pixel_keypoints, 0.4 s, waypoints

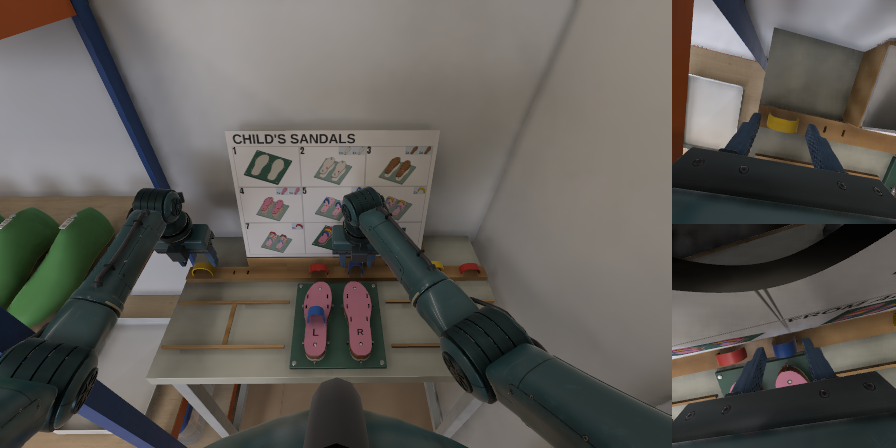R 48 89 739, 0 58 82, 100 0 0, 51. L -323 86 737, -1 57 82, 100 0 1, 62. Base. Head 0 43. Camera 625, 0 -73 -68

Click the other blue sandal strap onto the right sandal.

R521526527505565523531565524 L342511500 B500500500 E500500
